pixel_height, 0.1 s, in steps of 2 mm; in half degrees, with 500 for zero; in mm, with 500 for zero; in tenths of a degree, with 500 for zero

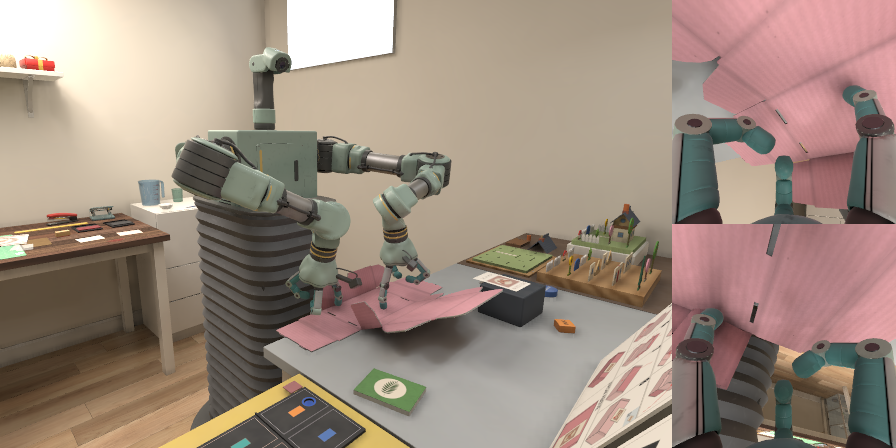R -56 412 881, -18 96 22, -79 -1 -62, 63, tips 0 -81 147, 16 9 109, -17 9 108. L 178 401 981, 18 97 16, -71 24 -66, 62, tips 0 79 147, 17 -9 108, -16 -9 108. Base. Camera 1236, 0 22 97, 100 -1 0

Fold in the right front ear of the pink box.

R311309412500500500501t500499500i500500500m500500500 L402293411505497494503t500505499i500500500m500500500
